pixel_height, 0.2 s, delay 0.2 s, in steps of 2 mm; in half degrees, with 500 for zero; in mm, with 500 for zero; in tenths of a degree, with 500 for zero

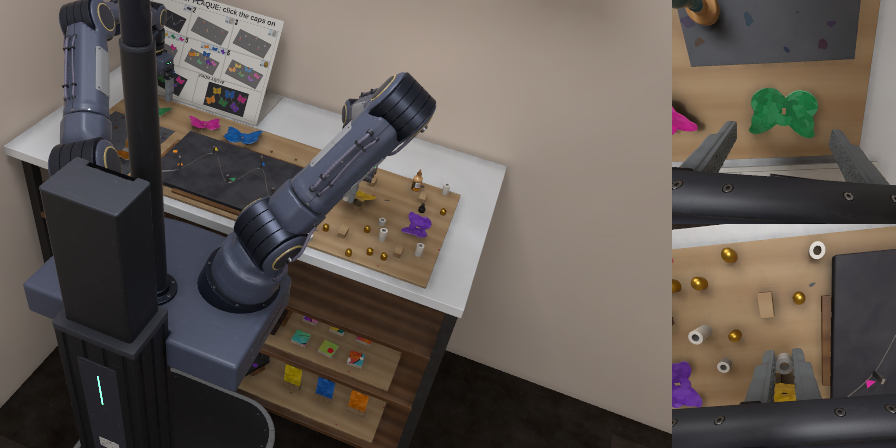R 153 966 1229, 0 100 0, -94 0 35, 16. L -384 985 1634, 0 100 1, -88 -1 47, 95. Base. Camera 1905, 9 65 75, 99 -13 0

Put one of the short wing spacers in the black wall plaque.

R316173468501500500496 L153090460 B500500500
